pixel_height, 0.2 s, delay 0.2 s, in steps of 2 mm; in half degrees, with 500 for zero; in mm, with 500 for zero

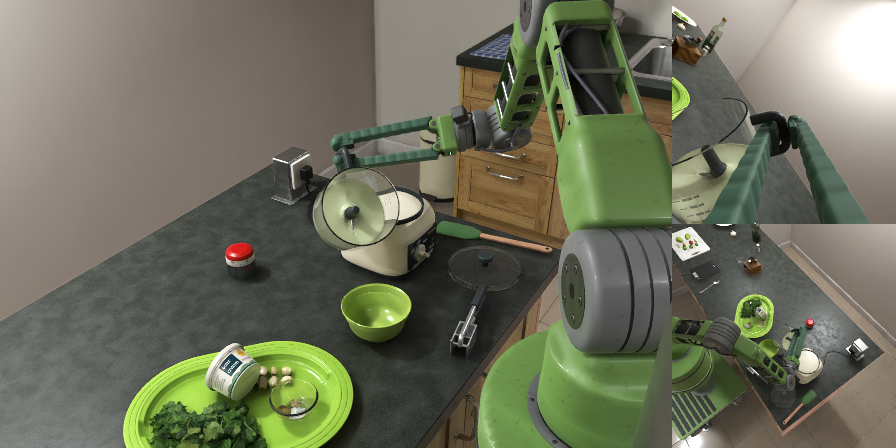R -14 548 1149, -99 12 -2, -10 -75 66, 13. Camera 1733, -3 53 85, 100 5 0

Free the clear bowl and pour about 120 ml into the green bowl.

R341166589522493508487
